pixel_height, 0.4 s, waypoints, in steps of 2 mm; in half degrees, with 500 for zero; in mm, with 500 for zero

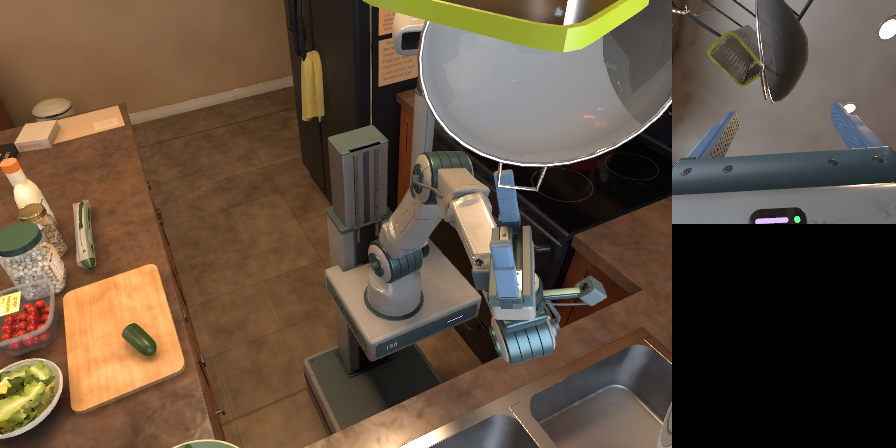R 164 355 415, -27 -96 1, 26 -6 96, 104. Camera 1875, -3 66 75, 100 5 0

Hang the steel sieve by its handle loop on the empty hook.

R490202748499500500506
